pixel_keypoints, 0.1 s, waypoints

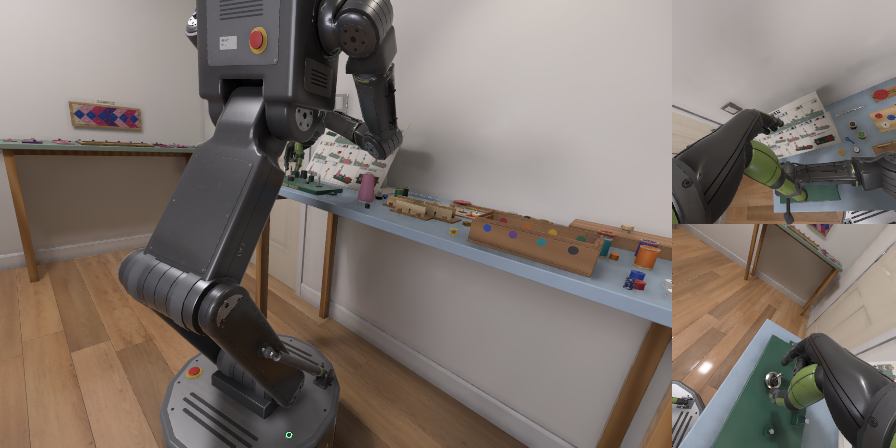R -166 -211 1153, -19 97 17, -71 -26 65, 25, tips 16 19 125, 15 75 126, 6 43 74, -10 40 66, -21 40 59. L 71 -536 931, -9 96 28, -49 20 -85, 96, tips 15 12 123, 21 -106 124, 4 -106 125, -13 -107 122, -28 -104 102. Base. Camera 1005, 9 -95 -28

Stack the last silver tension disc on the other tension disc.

R496360456493411453486408469t500499500i500500500m500500500r500500500l500499500 L527168499 B500500500
